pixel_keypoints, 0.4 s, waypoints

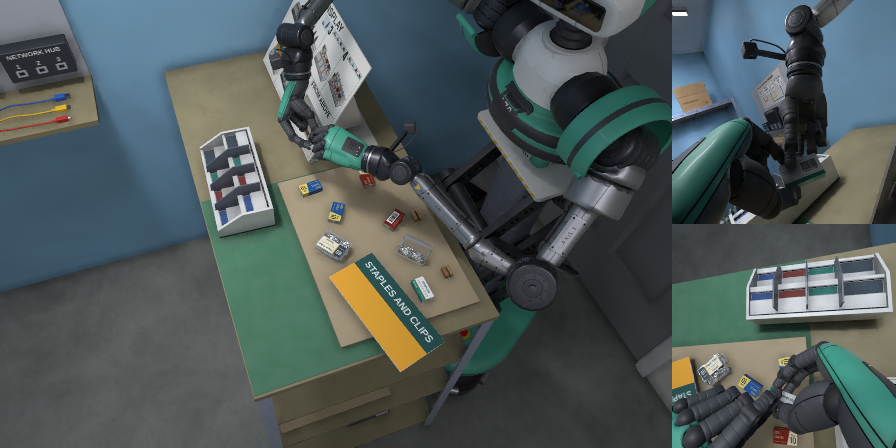R -51 -189 1229, 59 78 17, -73 43 53, 9, tips 15 37 124, 24 62 125, 6 61 125, -10 40 59, -21 40 53. L -38 -176 1224, -58 1 81, 69 54 49, 14, tips 15 -26 125, 15 -66 125, 7 -45 63, -10 -43 56, -22 -41 51. Base. Camera 1926, 3 -57 -82

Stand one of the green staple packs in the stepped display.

R444307500480369502473376498t501511497i499495498m499494498r499502497l500502498 L514370500488389501476373499t500504500i500496500m500500500r500501500l501501500 B500500500
